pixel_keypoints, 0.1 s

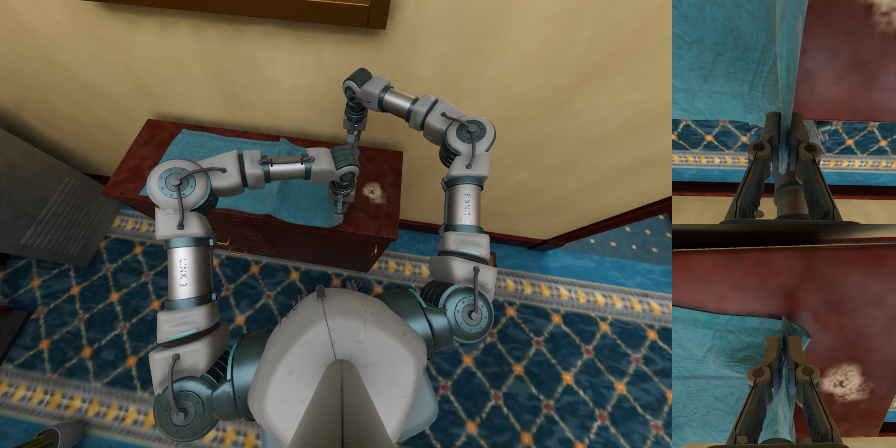R 62 -291 808, 0 37 93, 99 13 -6, 4. L 17 -55 717, 0 38 93, 99 14 -6, 6. Base. Head -16 68. Camera 1577, 0 -37 -93

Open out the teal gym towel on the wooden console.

R527346534522384529525385530 L512450549512478542507477541 B500500500
